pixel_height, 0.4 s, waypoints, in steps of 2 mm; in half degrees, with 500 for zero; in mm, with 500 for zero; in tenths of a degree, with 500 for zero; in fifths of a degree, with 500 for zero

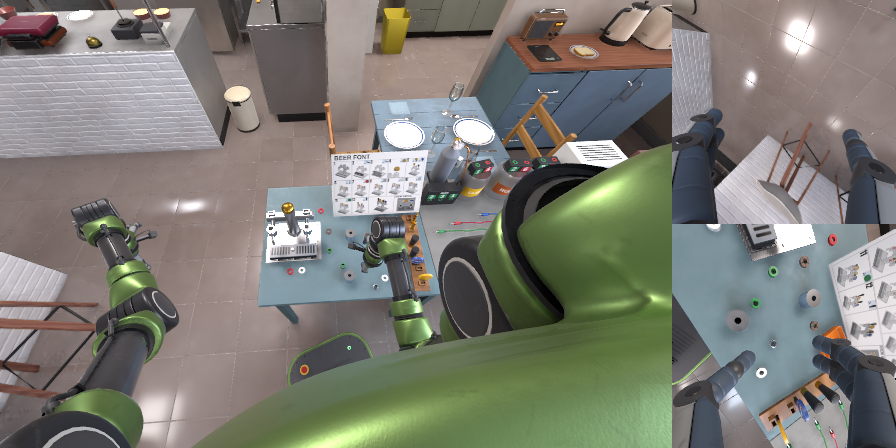R 110 841 360, -9 91 40, 24 -37 90, 62, tips 0 -41 146, 12 39 147, -12 39 147. L -666 775 357, -33 88 35, 32 45 -83, 126, tips 0 75 145, 12 -74 147, -12 -74 147. Base. Head -23 60. Camera 1819, 0 87 50, 100 0 0

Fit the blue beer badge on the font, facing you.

R380258478477567519501t500500500i500500500m500500500 L140245522 B500500500
